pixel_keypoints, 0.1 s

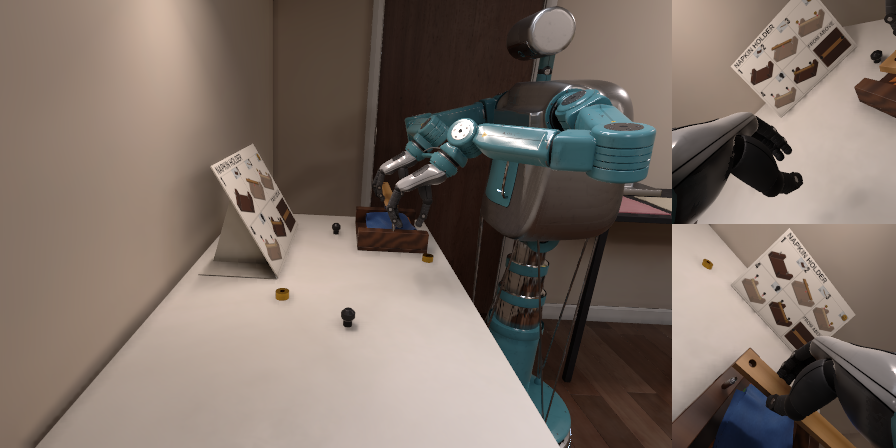R 157 -79 1238, -6 93 37, -100 -7 0, 26, tips 15 26 124, 21 67 125, 4 68 125. L 169 -7 982, -4 95 30, 100 5 0, 30, tips 15 -24 124, 21 -69 126, 4 -70 125. Base. Camera 436, 4 -95 -30

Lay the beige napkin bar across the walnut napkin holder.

R556399499557460499547459499t503532487i499479493m500489496 L576419499579496499561495499t500500500i500500500m500500500 B498499497
